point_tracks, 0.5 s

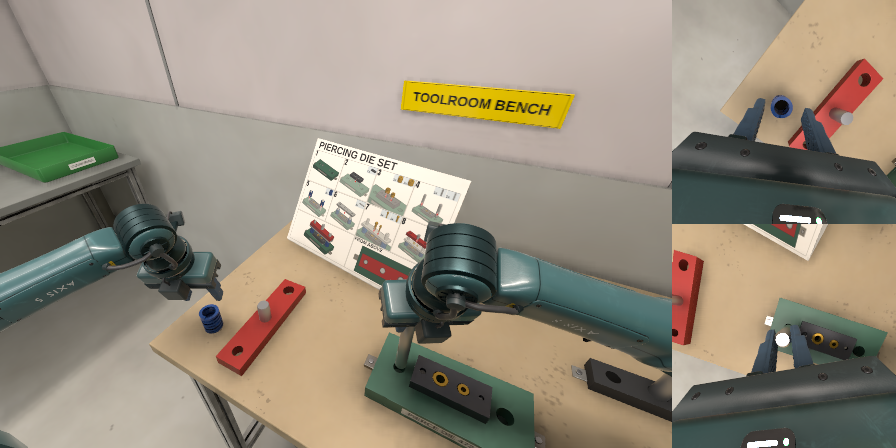R 112 152 452, -1 55 83, 100 -2 3, 19. L -259 135 573, 0 59 80, 100 0 0, 51. Base. Camera 1388, 0 -82 -57
0: (431.1, 295.2, 0.352)
1: (395.9, 323.0, 0.452)
2: (421.4, 322.1, 0.453)
10: (173.6, 262.5, 0.477)
11: (219.4, 292.7, 0.573)
12: (182.8, 292.8, 0.573)
base: (0.000, 0.000, 0.000)

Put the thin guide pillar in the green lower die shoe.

0: (428.7, 298.5, 0.357)
1: (400.7, 325.0, 0.457)
2: (413.6, 324.5, 0.458)
10: (173.9, 262.7, 0.476)
11: (219.6, 292.9, 0.573)
12: (182.9, 292.9, 0.573)
